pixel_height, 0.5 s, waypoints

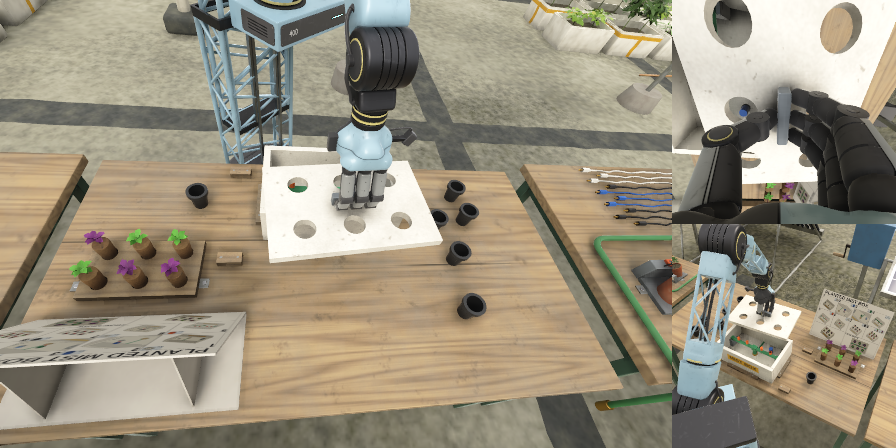R 94 490 438, 1 100 -6, 19 -6 -98, 10, tips 0 -18 175, 30 15 178, 0 15 178, -30 15 178. Camera 716, 10 81 58, 99 -12 0

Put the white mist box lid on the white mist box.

R338155217501512500490t500521491i500489496m500489496r500487495
